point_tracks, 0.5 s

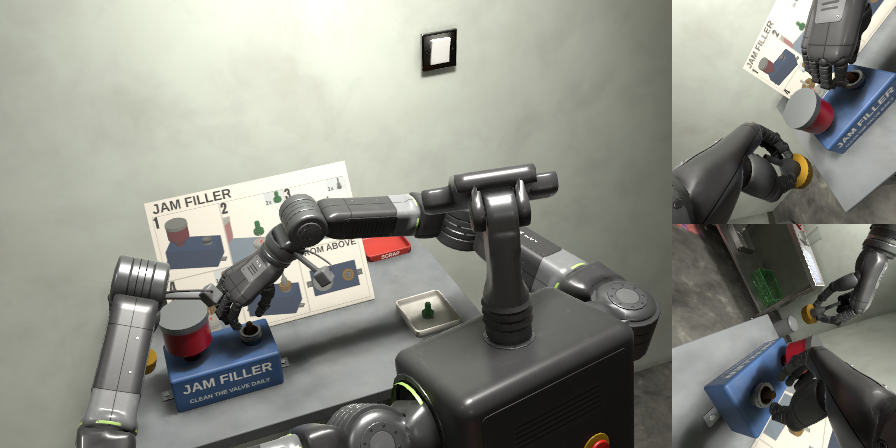R -159 167 1303, -14 65 75, -82 35 -45, 32, tips 15 23 124, 21 70 125, 4 71 125, -12 71 122, -28 73 109. L -316 196 1166, -22 86 47, 20 51 -84, 17, tips 16 -32 124, 24 -64 126, 6 -64 125, -10 -43 56, -22 -42 51. Base. Camera 955, -7 -85 -53
0: (250.1, 276.3, 1.213)
1: (259.4, 309.8, 1.315)
2: (234.1, 321.6, 1.291)
3: (0.015, 0.023, 0.124)
4: (0.021, 0.070, 0.125)
5: (0.004, 0.071, 0.125)
6: (-0.012, 0.071, 0.122)
7: (-0.028, 0.073, 0.109)
10: (146.7, 283.7, 1.110)
11: (139.4, 352.0, 1.150)
12: (140.0, 337.1, 1.181)
13: (0.016, -0.032, 0.124)
14: (0.024, -0.064, 0.126)
15: (0.006, -0.064, 0.125)
16: (-0.010, -0.043, 0.056)
17: (-0.022, -0.042, 0.051)
base: (0.000, 0.000, 0.000)

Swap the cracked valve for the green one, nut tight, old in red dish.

0: (252.0, 281.0, 1.220)
1: (259.7, 314.6, 1.320)
2: (237.4, 325.1, 1.299)
3: (0.015, 0.027, 0.124)
4: (0.021, 0.066, 0.125)
5: (0.004, 0.068, 0.125)
6: (-0.012, 0.067, 0.122)
7: (-0.028, 0.069, 0.109)
10: (147.6, 283.1, 1.110)
11: (140.4, 348.4, 1.157)
12: (140.8, 339.4, 1.175)
13: (0.017, -0.050, 0.118)
14: (0.023, -0.054, 0.123)
15: (0.006, -0.055, 0.122)
16: (-0.011, -0.043, 0.056)
17: (-0.021, -0.041, 0.052)
